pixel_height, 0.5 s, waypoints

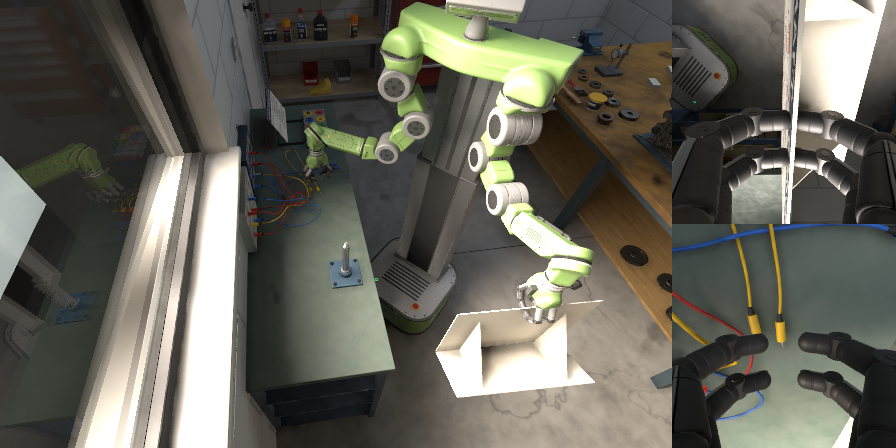R -90 1177 1220, 0 100 0, 93 0 36, 23, tips 18 -20 131, 18 19 131, -18 19 131, -18 -20 131. L 544 969 464, 0 100 -1, 10 -1 -100, 0, tips 18 13 129, 18 -2 128, -18 -2 129, -18 13 129. Base. Camera 1250, -1 78 63, 100 1 0

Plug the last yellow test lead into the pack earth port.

R317184007500496500499t500500500i500500500m500500500r500500500 L527308281500500500500t500489493i500516486m500516487r500482487 B500500500
